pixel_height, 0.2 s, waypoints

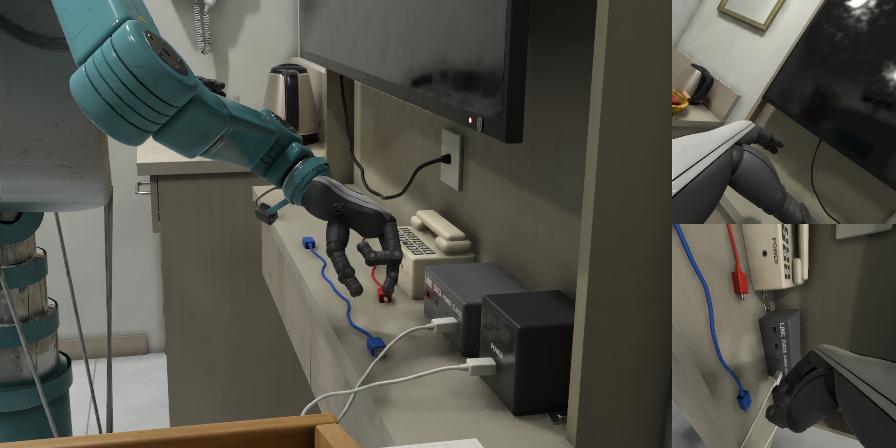R 42 332 1004, 14 71 -69, 98 0 19, 11, tips 15 28 124, 16 65 126, 6 43 74. L -242 178 1595, 85 18 -49, -51 11 -85, 96, tips 15 12 123, 21 -106 124, 4 -106 125. Base. Camera 405, 0 25 97, 100 0 0

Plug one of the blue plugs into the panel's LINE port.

R370288068500500500504t500497500i500503500m500500500 B500500500
